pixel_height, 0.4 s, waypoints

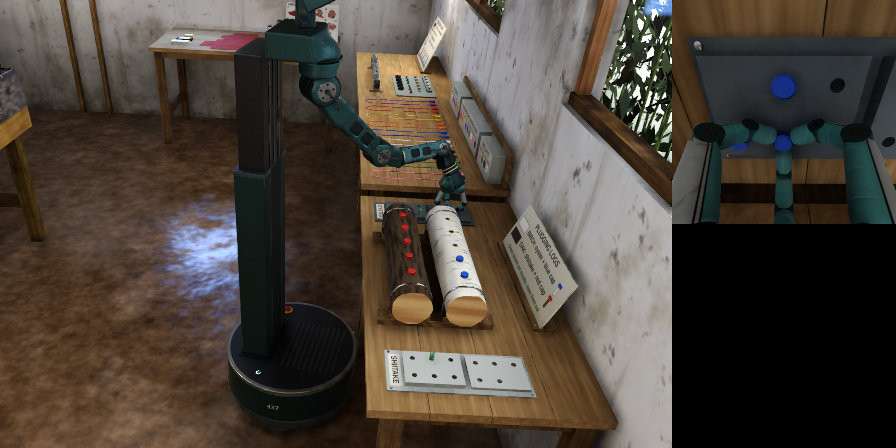R 481 1051 1891, 0 100 0, -86 0 52, 19, tips 0 -18 137, 15 9 137, -15 9 137. Base. Camera 1063, 2 51 86, 100 -5 0

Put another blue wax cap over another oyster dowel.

R447208017500498500484t500506495i491495493m509495493 B500500500
